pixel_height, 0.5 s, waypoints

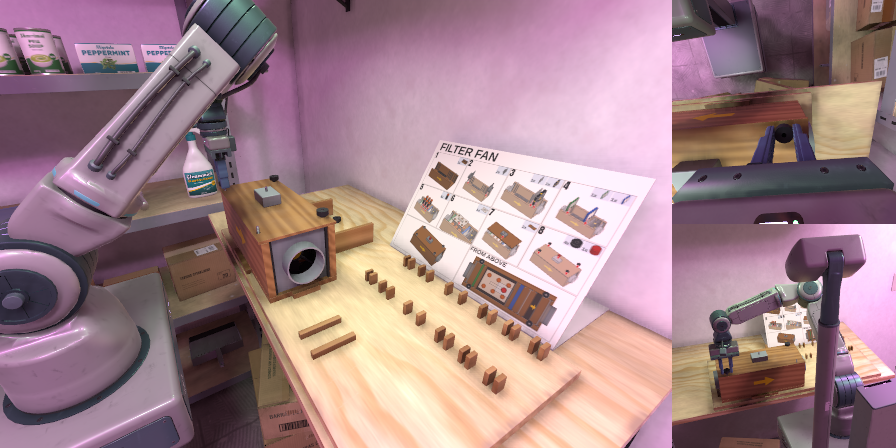R -303 235 783, 0 100 0, -48 0 87, 25. Base. Camera 416, -2 42 91, 100 4 0

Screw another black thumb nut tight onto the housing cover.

R223183175500512500475 B500500500
